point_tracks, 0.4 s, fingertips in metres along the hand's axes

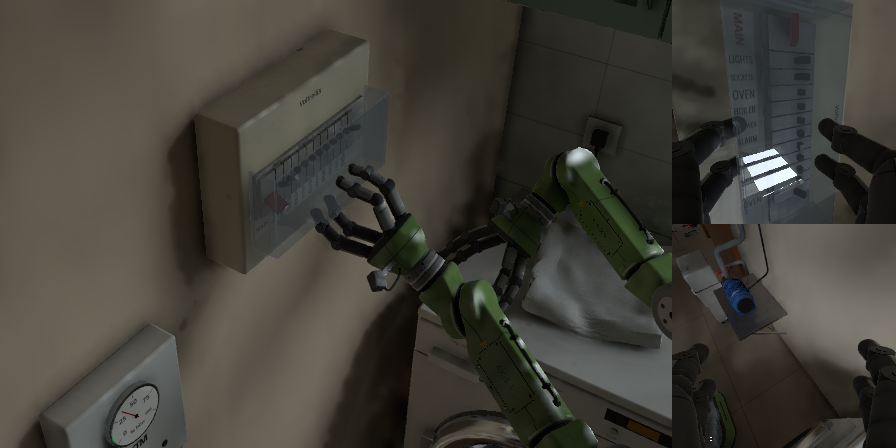R 240 97 1524, -67 73 10, -43 -50 75, 126, tips 18 -74 147, 18 74 147, -18 74 147, -18 -74 147. L 3 -44 1247, -75 -66 2, 45 -54 -71, 62, tips 18 37 147, 18 -41 147, -18 -38 146, -18 38 146. Camera 2103, 2 -80 -61
0: (518.5, 228.2, 1.511)
1: (494.9, 301.8, 1.469)
2: (449.3, 256.3, 1.579)
3 thumb: (0.018, -0.074, 0.147)
4 index: (0.018, 0.074, 0.147)
5 middle: (-0.018, 0.074, 0.147)
6 ring: (-0.018, -0.074, 0.147)
10: (399.9, 248.0, 1.244)
11: (350.7, 176.3, 1.218)
12: (324.7, 208.5, 1.277)
13 thumb: (0.018, 0.037, 0.147)
14 index: (0.018, -0.041, 0.147)
15 middle: (-0.018, -0.038, 0.146)
16 ring: (-0.018, 0.038, 0.146)

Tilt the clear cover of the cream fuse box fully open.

0: (518.9, 228.4, 1.511)
1: (495.3, 302.0, 1.468)
2: (449.7, 256.4, 1.578)
10: (432.3, 238.1, 1.200)
11: (378.7, 165.7, 1.178)
12: (353.6, 199.2, 1.234)
13 thumb: (0.018, 0.038, 0.147)
14 index: (0.018, -0.036, 0.147)
